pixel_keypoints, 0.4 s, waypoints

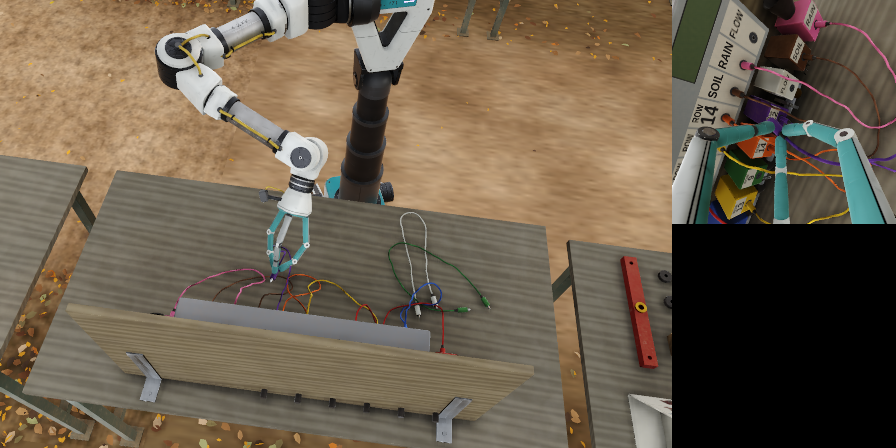R -144 106 1326, -28 93 24, 20 -19 96, 11, tips 0 -21 200, 7 0 197, -7 -1 197. Base. Camera 1426, 5 -53 -85

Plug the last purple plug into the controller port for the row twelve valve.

R489523473481598470482590476t500500500i482498493m518499493 B500500500
